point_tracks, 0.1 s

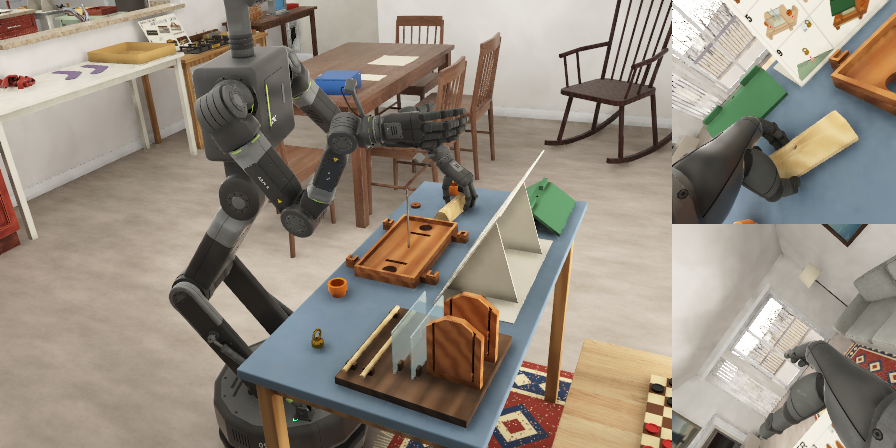R 232 -241 1330, 90 -32 29, 38 31 -87, 96, tips 15 -12 123, 21 106 124, 4 106 125, -13 107 122, -28 104 102. L 381 -63 1965, 8 89 45, -78 -22 58, 47, tips 15 -15 124, 24 -77 125, 7 -77 125, -10 -40 62, -21 -39 56. Base. Camera 860, -8 -89 -44
0: (394.8, 124.8, 1.296)
1: (430.4, 105.3, 1.381)
2: (459.8, 113.8, 1.280)
3: (0.015, -0.012, 0.123)
4: (0.021, 0.106, 0.124)
5: (0.004, 0.106, 0.125)
6: (-0.013, 0.107, 0.122)
7: (-0.028, 0.104, 0.102)
10: (457.0, 167.4, 1.911)
11: (447.4, 200.8, 1.984)
12: (466.4, 205.2, 1.946)
13: (0.015, -0.015, 0.124)
14: (0.024, -0.077, 0.125)
15: (0.007, -0.077, 0.125)
16: (-0.010, -0.040, 0.062)
17: (-0.021, -0.039, 0.056)
base: (0.000, 0.000, 0.000)

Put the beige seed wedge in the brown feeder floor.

0: (394.8, 124.8, 1.296)
1: (430.3, 105.3, 1.381)
2: (459.7, 113.7, 1.280)
10: (456.2, 158.6, 1.890)
11: (448.7, 193.2, 1.959)
12: (463.6, 196.5, 1.929)
13: (0.017, -0.039, 0.119)
14: (0.023, -0.065, 0.123)
15: (0.006, -0.065, 0.122)
16: (-0.010, -0.040, 0.059)
17: (-0.021, -0.040, 0.054)
